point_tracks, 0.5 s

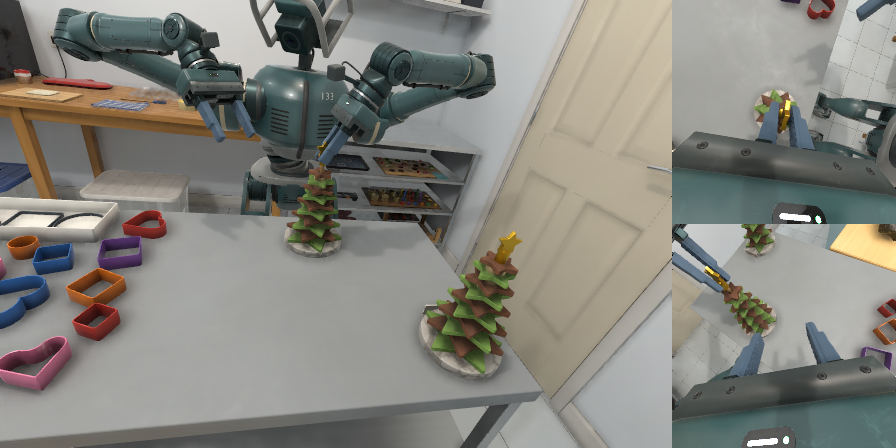R -197 -178 600, 46 89 2, -59 32 -74, 60. L -24 -138 624, -60 75 27, -28 -52 81, 15. Base. Camera 1205, 15 -85 -50
0: (205.0, 76.0, 0.598)
1: (250.0, 129.4, 0.630)
2: (215.7, 133.6, 0.571)
10: (360.0, 104.2, 0.592)
11: (320.8, 152.0, 0.638)
12: (325.2, 157.9, 0.610)
base: (0.000, 0.000, 0.000)

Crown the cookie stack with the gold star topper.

0: (204.9, 76.1, 0.598)
1: (250.0, 129.4, 0.630)
2: (215.7, 133.7, 0.571)
10: (358.4, 112.2, 0.598)
11: (319.0, 157.9, 0.650)
12: (324.9, 166.3, 0.611)
